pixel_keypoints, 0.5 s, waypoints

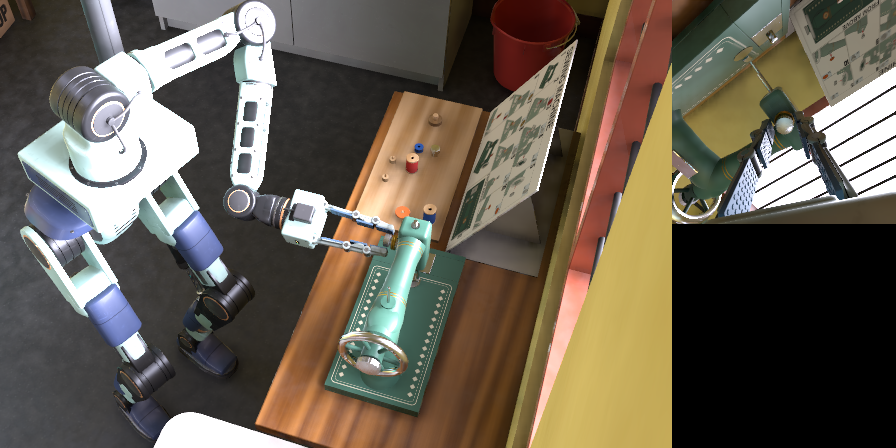R 83 28 1740, 95 25 -20, 30 -92 26, 34. Base. Camera 1547, -2 -60 -80

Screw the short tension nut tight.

R483497500539532502544508498 B500500500
